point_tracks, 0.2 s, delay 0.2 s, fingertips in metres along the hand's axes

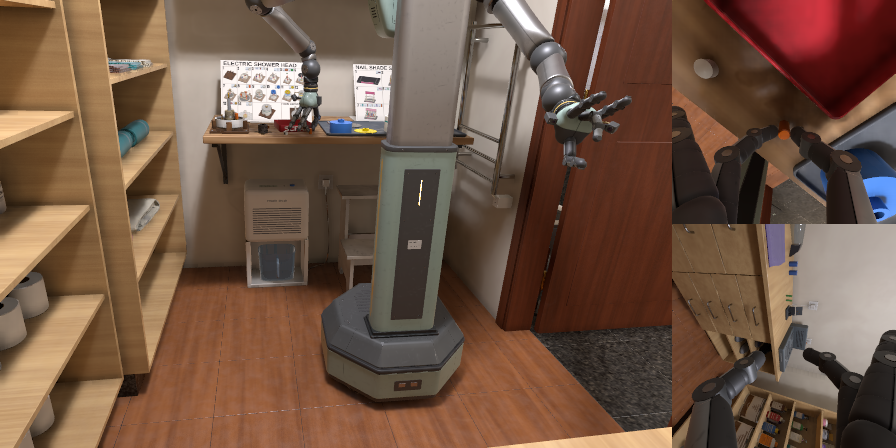R 495 -147 901, -14 62 -77, 14 -76 -63, 44, tips 0 -31 145, 23 102 129, 0 30 147, -23 102 129. L -107 -403 1919, -3 93 37, 60 -28 75, 13, tips 0 16 145, 23 -103 129, 0 -14 146, -23 -102 129. Base. Camera 1220, 4 -93 -37
0: (571.3, 120.9, 0.993)
1: (579.5, 161.9, 0.921)
2: (595.4, 133.9, 0.880)
3 thumb: (0.000, -0.031, 0.145)
4 index: (0.023, 0.102, 0.129)
5 middle: (0.000, 0.030, 0.147)
6 ring: (-0.023, 0.102, 0.129)
10: (309.6, 97.2, 1.875)
11: (311.9, 126.3, 1.932)
12: (306.9, 127.3, 1.907)
13 thumb: (0.000, 0.016, 0.145)
14 index: (0.023, -0.103, 0.129)
15 middle: (0.000, -0.014, 0.146)
16 ring: (-0.023, -0.102, 0.129)
base: (0.000, 0.000, 0.000)

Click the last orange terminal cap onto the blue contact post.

0: (571.2, 120.8, 0.994)
1: (579.5, 161.9, 0.921)
2: (595.4, 133.7, 0.880)
3 thumb: (0.000, -0.032, 0.145)
4 index: (0.023, 0.102, 0.130)
5 middle: (0.000, 0.030, 0.146)
6 ring: (-0.023, 0.102, 0.130)
10: (309.6, 97.3, 1.876)
11: (310.9, 126.6, 1.927)
12: (307.8, 127.1, 1.912)
13 thumb: (0.000, 0.010, 0.143)
14 index: (0.023, -0.100, 0.132)
15 middle: (0.000, -0.005, 0.143)
16 ring: (-0.023, -0.097, 0.133)
